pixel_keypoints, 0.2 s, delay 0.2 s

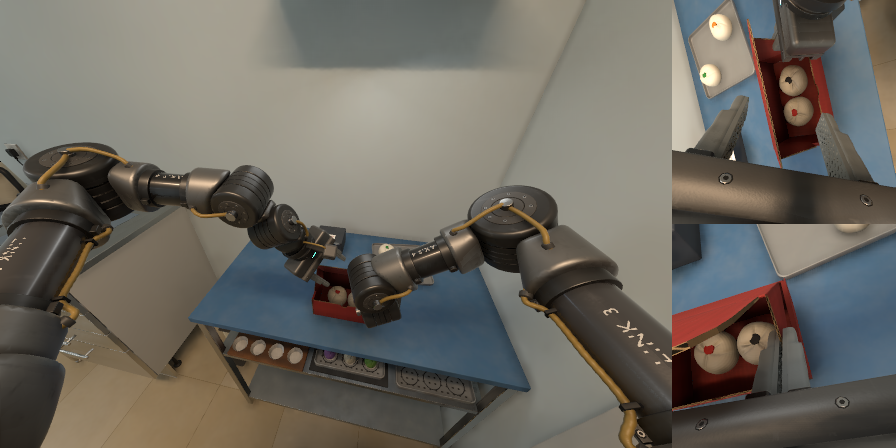R 118 203 658, 15 18 97, 97 18 -18, 1. L -9 113 560, 50 52 69, -55 81 -20, 64. Base. Camera 670, 0 -82 -58

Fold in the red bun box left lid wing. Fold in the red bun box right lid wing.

R540610499531599502546604496 L478549565497599550513557554 B500500500
